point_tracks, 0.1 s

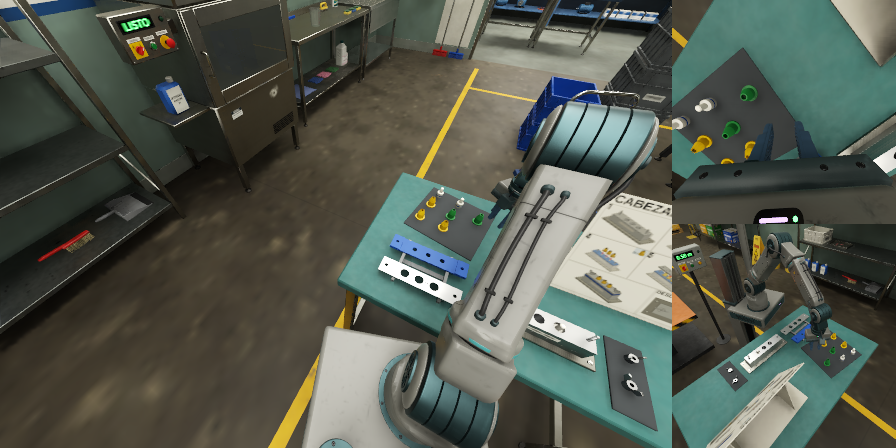R 503 -13 750, 0 63 78, 35 73 -59, 30. Base. Camera 688, 0 -63 -78
0: (519.4, 190.8, 0.656)
1: (490.6, 213.3, 0.764)
2: (502.5, 224.8, 0.735)
base: (0.000, 0.000, 0.000)

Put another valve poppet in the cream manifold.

0: (505.1, 177.4, 0.694)
1: (479.3, 200.3, 0.803)
2: (490.9, 211.4, 0.772)
